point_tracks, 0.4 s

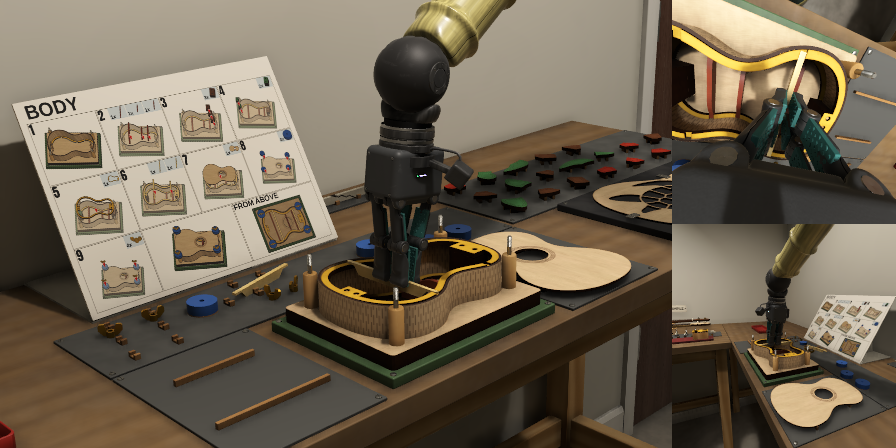R 72 52 1273, -6 97 23, -75 11 -66, 6. Base. Camera 1437, -4 -94 -33
0: (403.3, 168.2, 1.245)
1: (403.3, 265.5, 1.281)
2: (388.0, 268.4, 1.264)
base: (0.000, 0.000, 0.000)

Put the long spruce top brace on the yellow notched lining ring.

0: (394.9, 171.3, 1.234)
1: (401.4, 266.3, 1.278)
2: (389.4, 270.5, 1.265)
